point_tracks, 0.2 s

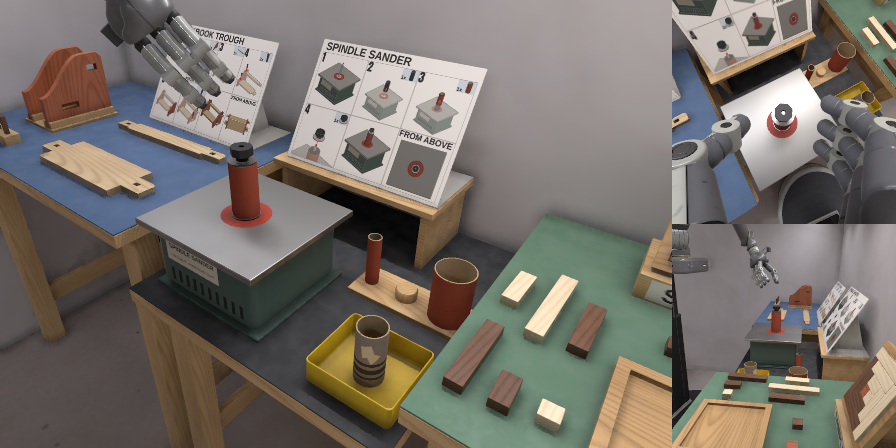R -224 -251 833, 56 56 62, 37 50 -78, 80, tips 0 -52 176, 30 50 178, 0 51 178, -30 50 178. Camera 1399, 3 -85 -53
0: (146.2, 16.9, 0.759)
1: (198.0, 67.5, 0.872)
2: (207.4, 82.9, 0.793)
3: (0.000, -0.052, 0.176)
4: (0.030, 0.050, 0.178)
5: (0.000, 0.051, 0.178)
6: (-0.030, 0.050, 0.178)

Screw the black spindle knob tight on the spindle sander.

done
